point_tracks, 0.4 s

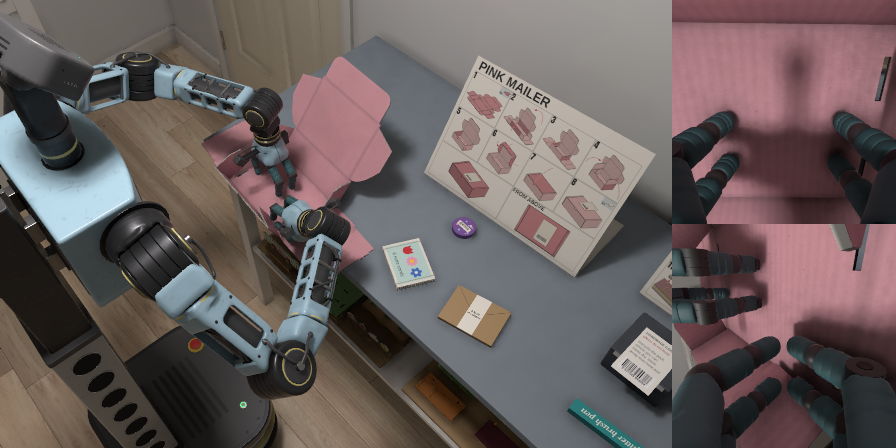R -119 -16 1463, -47 -11 88, 42 85 33, 4, tips 18 -10 131, 19 10 131, -19 10 131, -19 -10 131. L -147 -112 1550, 4 60 80, -60 -62 50, 72, tips 19 44 131, 19 -44 131, -19 -44 131, -19 44 131. Base. Camera 1981, -4 -60 -80
0: (305.1, 221.7, 1.357)
1: (279.9, 211.5, 1.459)
2: (284.6, 220.5, 1.466)
3: (0.018, -0.010, 0.131)
4: (0.019, 0.010, 0.131)
5: (-0.019, 0.010, 0.131)
6: (-0.019, -0.010, 0.131)
10: (267.5, 141.0, 1.454)
11: (263.2, 165.2, 1.573)
12: (284.4, 187.7, 1.527)
13: (0.019, 0.044, 0.131)
14: (0.019, -0.044, 0.131)
15: (-0.019, -0.044, 0.131)
16: (-0.019, 0.044, 0.131)
base: (0.000, 0.000, 0.000)

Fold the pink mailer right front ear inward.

0: (305.5, 222.0, 1.359)
1: (280.2, 211.7, 1.460)
2: (285.0, 220.9, 1.468)
3: (0.018, -0.011, 0.131)
10: (267.6, 144.3, 1.463)
11: (262.9, 167.7, 1.582)
12: (284.9, 191.0, 1.535)
13: (0.018, 0.044, 0.131)
14: (0.019, -0.047, 0.131)
15: (-0.019, -0.045, 0.131)
16: (-0.019, 0.044, 0.132)
